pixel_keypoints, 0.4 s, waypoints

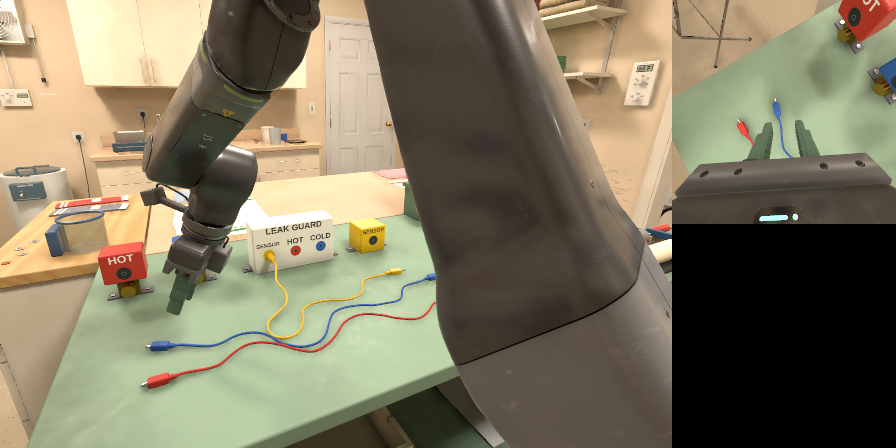R -246 119 554, -41 85 32, 2 -34 94, 32. Camera 1260, 0 -94 -33

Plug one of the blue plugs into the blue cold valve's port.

R352560517324668507336639506
